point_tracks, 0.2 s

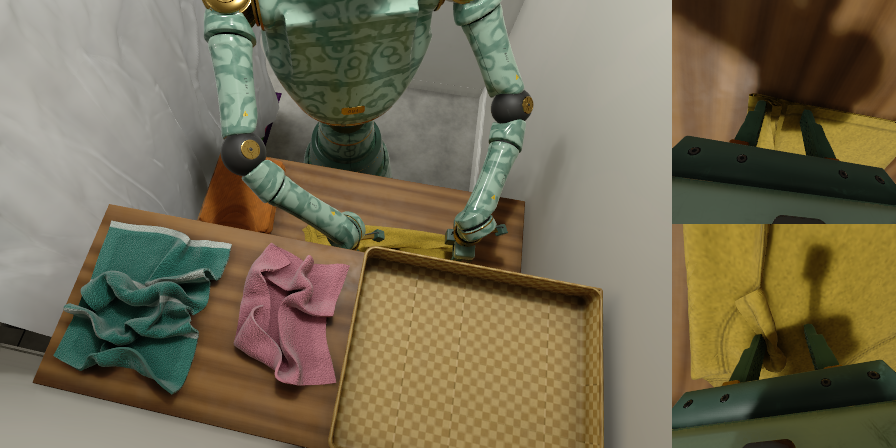R 27 96 1234, 2 38 92, 43 83 -35, 50. L 327 73 1235, 3 37 93, -14 92 -37, 44. Base. Camera 1202, -3 -37 -93
0: (344.7, 243.2, 1.123)
1: (339.3, 247.1, 1.247)
2: (350.5, 269.2, 1.222)
10: (465.1, 234.2, 1.123)
11: (454.1, 260.7, 1.223)
12: (455.0, 238.6, 1.247)
base: (0.000, 0.000, 0.000)

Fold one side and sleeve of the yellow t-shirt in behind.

0: (346.2, 245.8, 1.120)
1: (340.8, 249.6, 1.243)
2: (352.0, 271.8, 1.218)
10: (465.1, 237.2, 1.120)
11: (454.0, 263.6, 1.219)
12: (454.9, 241.4, 1.243)
